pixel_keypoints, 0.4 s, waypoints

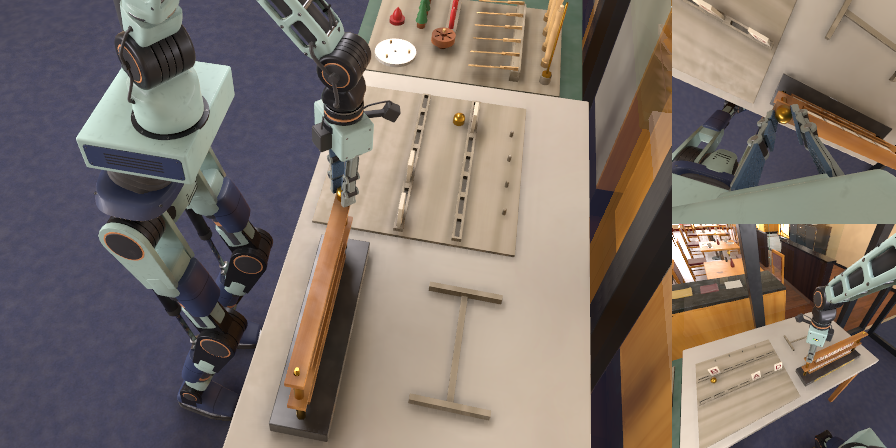R 13 -63 1265, 0 63 77, 49 67 -55, 26. Base. Camera 1145, 0 -63 -77

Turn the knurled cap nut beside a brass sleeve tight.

R506374500498429504514464496
